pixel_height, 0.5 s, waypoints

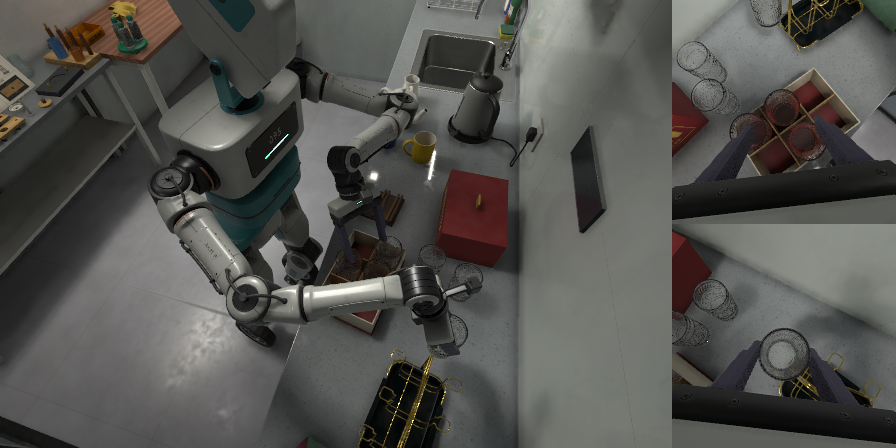R 245 809 278, 42 91 1, 3 0 -100, 75. L 73 825 514, 24 91 -35, -82 -1 -58, 98. Base. Camera 1000, -1 81 58, 100 1 0

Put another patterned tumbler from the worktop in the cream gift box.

R404303202501482500492 L411247158500490499500
